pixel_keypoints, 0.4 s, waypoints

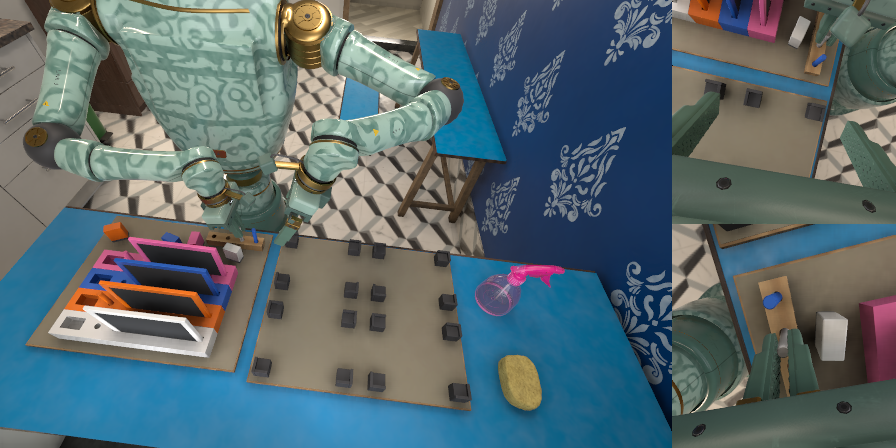R -249 16 788, 14 62 77, -10 78 -62, 9. L -100 -16 629, -47 51 72, 9 -78 62, 110. Base. Camera 724, 7 -61 -79

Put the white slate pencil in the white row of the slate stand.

R376438440398487446395496451 L474434500 B500500500
